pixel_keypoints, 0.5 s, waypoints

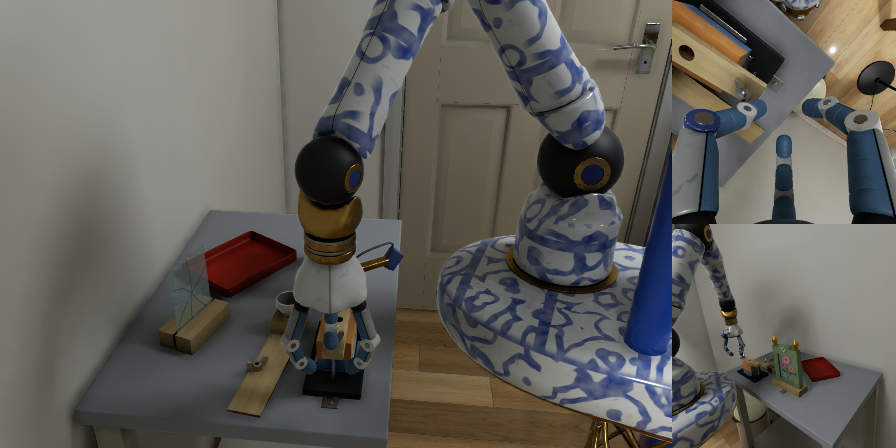R -6 165 800, 0 89 46, 0 46 -89, 42, tips 0 -28 146, 25 15 146, -26 15 147. Base. Camera 608, 0 -89 -46

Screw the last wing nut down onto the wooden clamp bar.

R465534517472638509465673522t500505499i494497499m505497499 B500500500
